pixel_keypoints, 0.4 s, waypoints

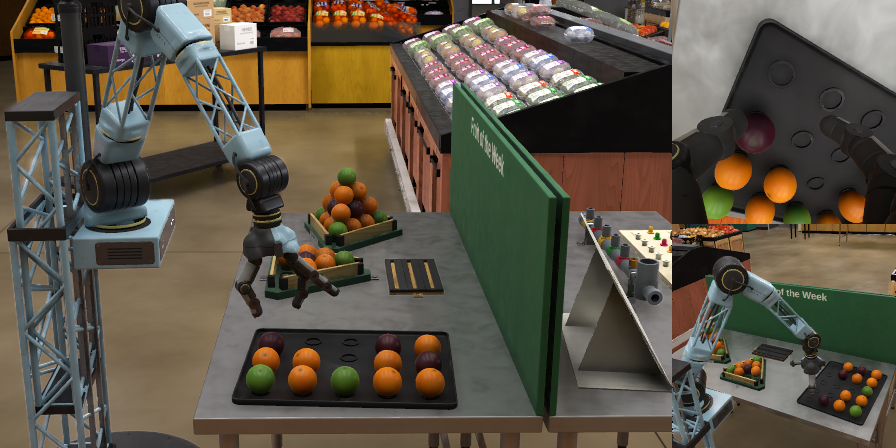R -127 169 2052, 9 96 27, 92 -18 33, 67, tips 0 -46 176, 30 125 157, 0 44 178, -30 122 159. Base. Camera 845, -1 -96 -28

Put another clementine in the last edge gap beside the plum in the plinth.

R427579430408669427449656437t500500500i500500500m500500500r500504497 B500500500
